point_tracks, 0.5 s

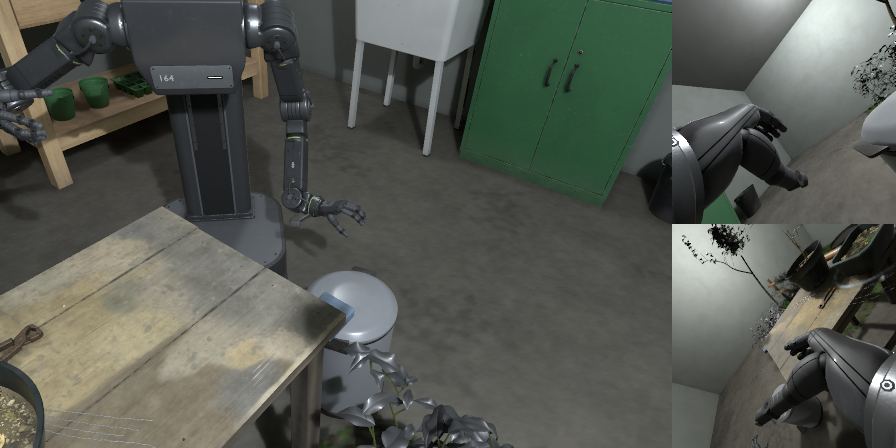R -555 -217 897, 97 -2 25, 16 81 -56, 81, tips 13 -10 103, 18 89 104, 3 90 105, -11 90 102, -24 88 86. L 51 11 1385, 71 70 11, -58 49 65, 62, tips 13 -2 105, 18 -76 105, 3 -77 105, -10 -77 103, -23 -78 91. Camera 1292, 5 -78 -62
0: (-31.4, 106.1, 0.867)
1: (46.9, 91.2, 0.925)
2: (37.2, 127.3, 0.869)
3: (0.013, -0.010, 0.103)
4: (0.018, 0.089, 0.104)
5: (0.003, 0.090, 0.105)
6: (-0.011, 0.090, 0.102)
7: (-0.024, 0.088, 0.086)
10: (323.4, 197.8, 1.372)
11: (344.1, 233.4, 1.412)
12: (361.1, 219.9, 1.358)
13: (0.013, -0.002, 0.105)
14: (0.018, -0.076, 0.105)
15: (0.003, -0.077, 0.105)
16: (-0.010, -0.077, 0.103)
17: (-0.023, -0.078, 0.091)

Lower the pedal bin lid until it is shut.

done
